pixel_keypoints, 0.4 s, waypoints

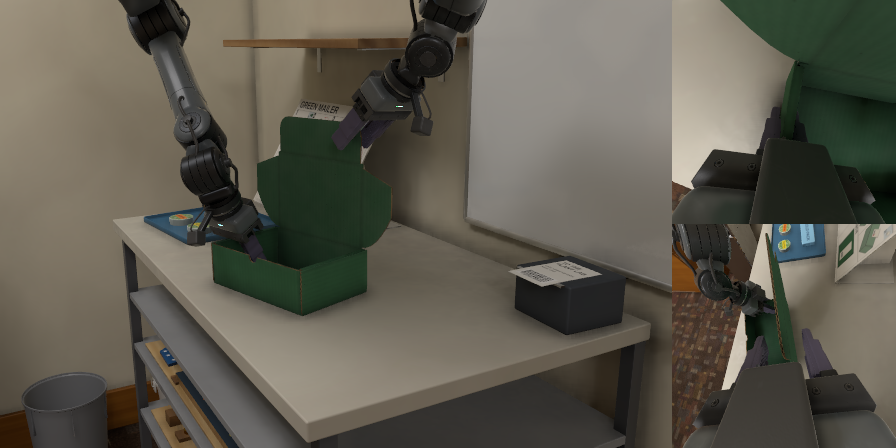R 29 -142 1170, -53 57 63, 70 -12 70, 50. L -151 67 1320, 34 76 56, 72 18 -67, 13. Base. Camera 422, -1 -97 -25

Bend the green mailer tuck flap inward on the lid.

R551310509499383514521381505 L390484500422557503414553498
